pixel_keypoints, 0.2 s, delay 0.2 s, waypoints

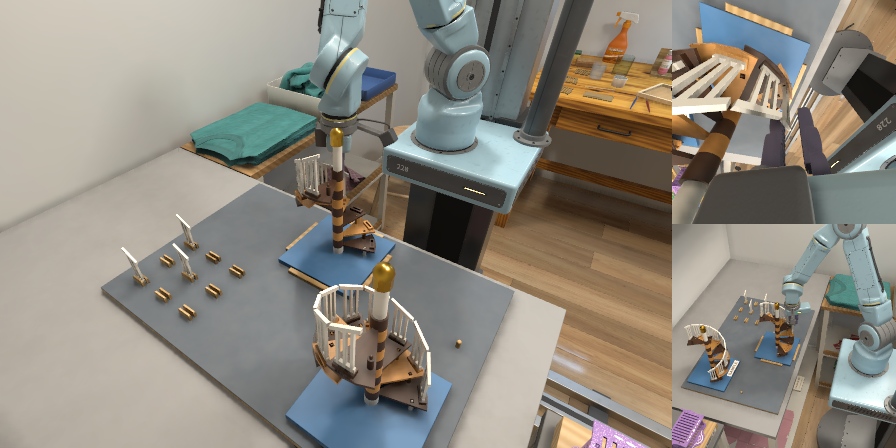R 7 -103 740, 1 77 64, 8 -63 77, 14. Base. Camera 566, -1 -77 -64

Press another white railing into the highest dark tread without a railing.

R501319479502417481503403482
